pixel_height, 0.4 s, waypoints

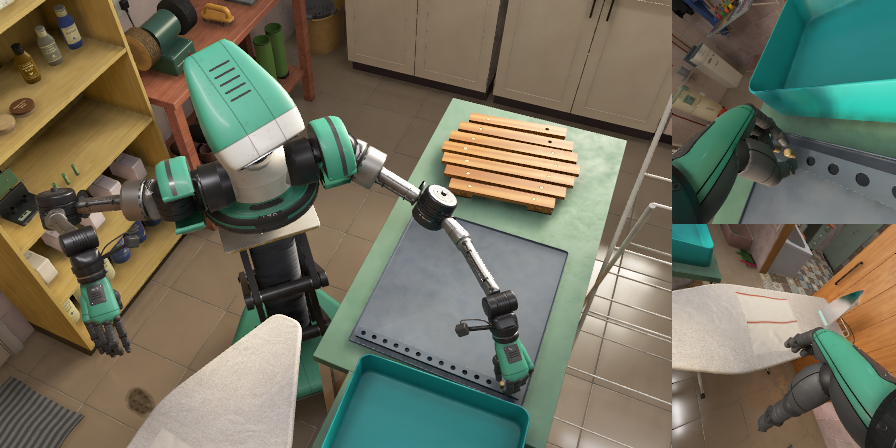R -549 1178 694, 0 100 0, 32 0 -95, 96, tips 15 -12 123, 21 106 124, 4 106 125, -12 107 122, -28 104 102. L 320 1418 645, -1 100 -1, -31 1 95, 9, tips 15 -30 124, 15 -64 125, 6 -43 75, -10 -40 66, -22 -39 59. Base. Camera 1449, -5 77 63, 100 6 0

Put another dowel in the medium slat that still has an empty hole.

R121326270t500500500i500500500m500500500r500500500l500500500 L501383031502500500492t500496500i500505500m500501500r500500500l500500500 B500500500
